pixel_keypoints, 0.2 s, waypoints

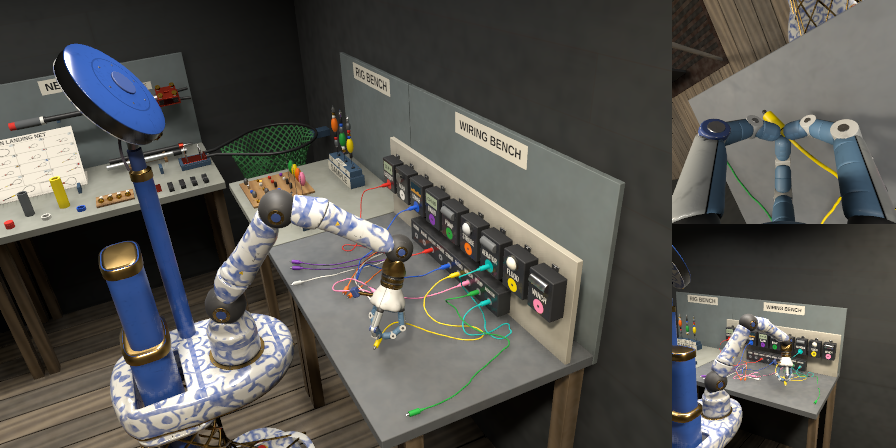R 119 303 1544, -17 96 24, 52 -12 85, 5, tips 0 -13 130, 9 3 132, -9 4 133. Base. Camera 1930, -10 -87 -49

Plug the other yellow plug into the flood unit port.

R557594497555660497555656494t500504499i489496493m511495493
